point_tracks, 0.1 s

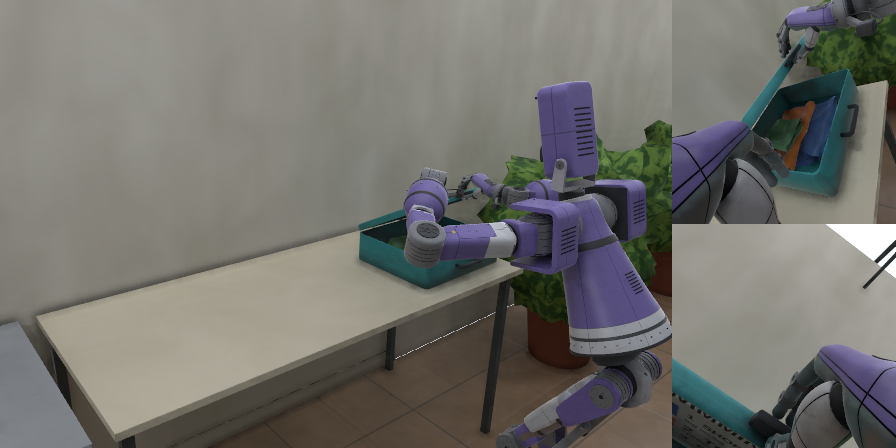R 465 -115 2155, -54 33 77, -36 -92 15, 16, tips 15 30 125, 21 61 126, 4 62 125, -13 62 122. L 304 10 1876, -1 91 42, -10 41 -91, 56, tips 15 -11 125, 21 -83 125, 4 -82 126, -13 -83 122. Base. Camera 922, 3 -94 -33
0: (485.8, 178.9, 2.063)
1: (463.6, 196.2, 2.153)
2: (459.8, 187.1, 2.158)
3: (0.015, 0.030, 0.125)
4: (0.021, 0.061, 0.126)
5: (0.004, 0.062, 0.125)
6: (-0.013, 0.062, 0.122)
10: (433.4, 191.2, 1.826)
11: (430.8, 231.3, 1.841)
12: (429.8, 221.4, 1.910)
13: (0.015, -0.011, 0.125)
14: (0.021, -0.083, 0.125)
15: (0.004, -0.082, 0.126)
16: (-0.013, -0.083, 0.122)
base: (0.000, 0.000, 0.000)

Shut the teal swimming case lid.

0: (489.8, 192.5, 2.061)
1: (466.4, 207.4, 2.153)
2: (463.1, 198.6, 2.157)
3: (0.015, 0.032, 0.125)
6: (-0.013, 0.063, 0.122)
10: (433.4, 191.2, 1.826)
11: (430.8, 231.3, 1.841)
12: (429.7, 221.4, 1.910)
13: (0.015, -0.012, 0.125)
14: (0.021, -0.082, 0.125)
15: (0.004, -0.083, 0.126)
